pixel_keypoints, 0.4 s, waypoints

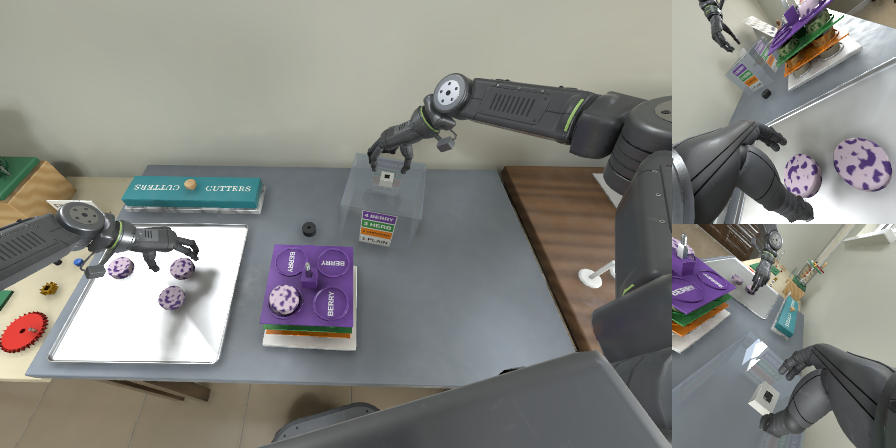R 123 -130 676, 0 60 80, -97 -19 14, 53, tips 13 7 105, 20 72 106, 6 72 105, -8 34 55, -18 33 50. L -374 87 686, 0 60 80, -91 33 -24, 74, tips 13 4 104, 20 -82 106, 5 -83 105, -8 -34 55, -18 -32 50. Base. Camera 654, 0 -60 -80

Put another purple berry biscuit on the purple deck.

R561346500570418499535410501t500500500i500500500m500500500r500500500l500500500 L316514510323567511360548508t500494500i500504500m500505500r500500500l500500500 B500500500
